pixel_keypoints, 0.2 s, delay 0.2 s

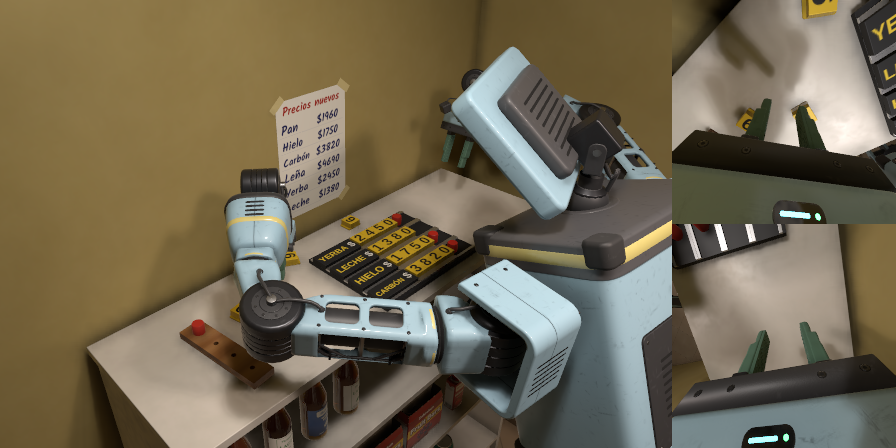R 317 -172 1532, -23 93 29, -69 -37 63, 44. L -136 102 1188, 2 83 56, 100 3 -9, 35. Base. Camera 766, -1 -85 -52

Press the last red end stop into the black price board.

R629339500 L376535435398608440370612431 B500500500
